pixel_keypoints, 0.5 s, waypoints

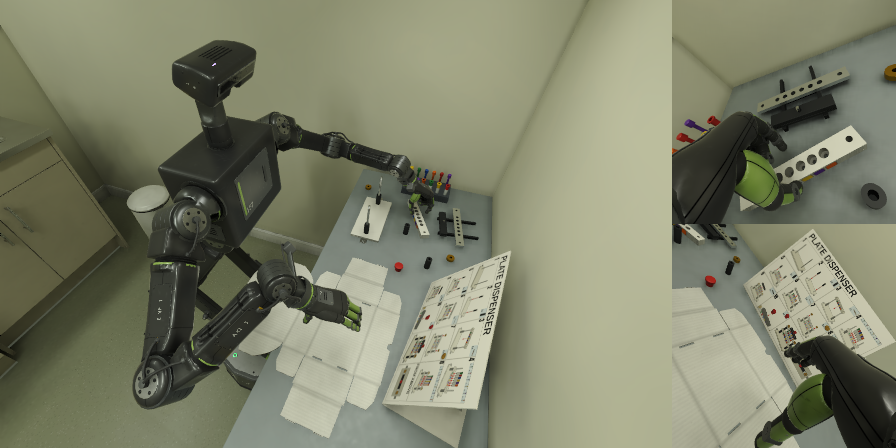R -12 226 757, -1 69 72, 100 -6 7, 96, tips 15 -12 123, 21 106 124, 4 106 125, -13 107 122, -28 104 102. L 331 -51 1237, 0 78 63, -100 5 -6, 27, tips 15 -17 124, 15 -76 125, 6 -43 74, -10 -40 66, -21 -39 59. Base. Camera 897, 1 -70 -72

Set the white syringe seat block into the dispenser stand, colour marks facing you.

R494598500475640501513636499t500500500i495500500m502438452r502433451l507433474 L588441500577480500587479500t500501500i500500500m500500499r500500500l500500500 B500500500
